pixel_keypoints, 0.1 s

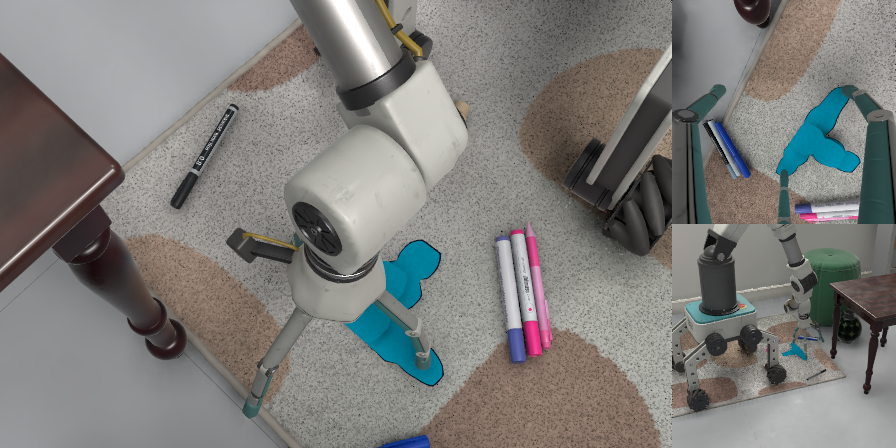R -12 114 900, -8 45 89, 68 -63 38, 175, tips 0 -101 197, 87 51 197, -87 51 197. Base. Camera 916, -2 -36 -93

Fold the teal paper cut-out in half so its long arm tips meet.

R496600501418771501551575501t500500500i500500500m500500500 B500500500
